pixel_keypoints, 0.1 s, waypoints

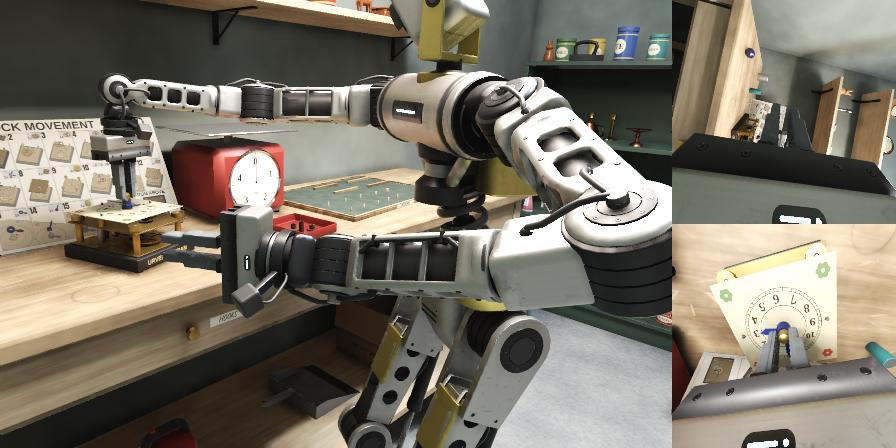R -440 -66 1036, -3 96 28, -40 24 -88, 15. L -198 28 609, -97 -9 22, 3 -96 -27, 12. Base. Camera 370, 3 -96 -27

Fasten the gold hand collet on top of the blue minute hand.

R285366501294451494287454507 L430549498338513500340551500 B500500500
